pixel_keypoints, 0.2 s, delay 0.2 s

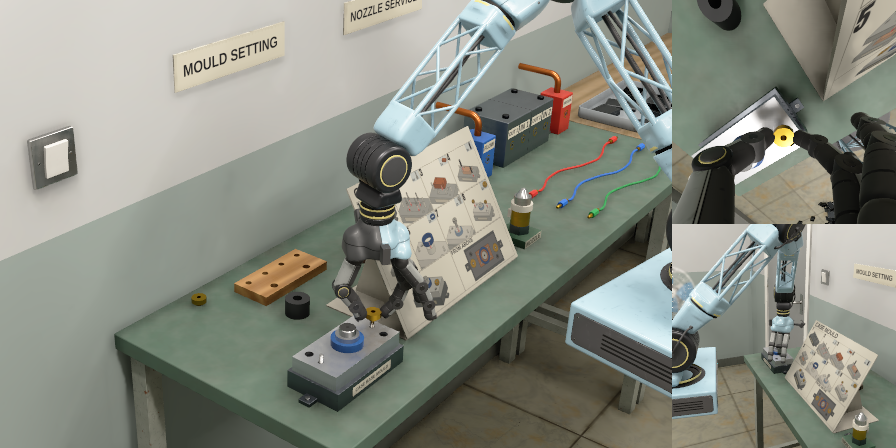R 66 147 1753, -1 89 45, 97 -9 21, 23, tips 0 -25 176, 30 95 176, 0 21 178, -30 95 176. Base. Camera 1023, 2 -89 -45

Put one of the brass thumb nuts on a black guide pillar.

R538540502528631503543628501t500509497i500500500m500486495r500501500 B500500500
